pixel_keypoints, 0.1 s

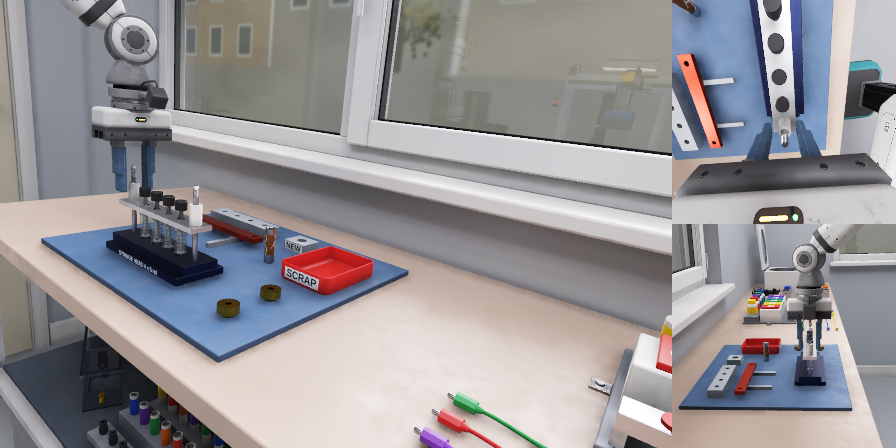R -339 -69 741, -10 96 26, -62 15 -77, 34. Base. Camera 284, 10 -96 -26

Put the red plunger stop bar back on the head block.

R297295488 B500500500
